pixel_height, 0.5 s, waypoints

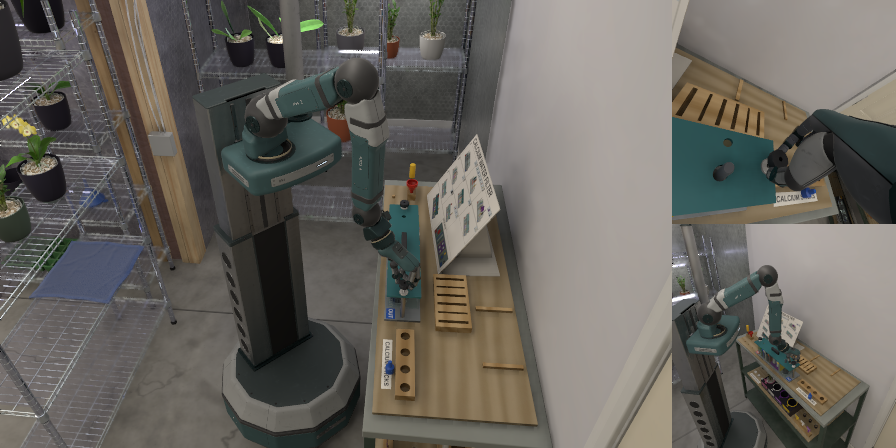R 156 1081 1062, 2 100 -1, 80 -2 -60, 13, tips 15 27 124, 15 67 125, 6 45 63. Base. Camera 1236, -2 63 77, 100 3 0

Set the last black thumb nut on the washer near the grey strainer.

R403284149500500500487t500506498i501494498m500500500 B500500500
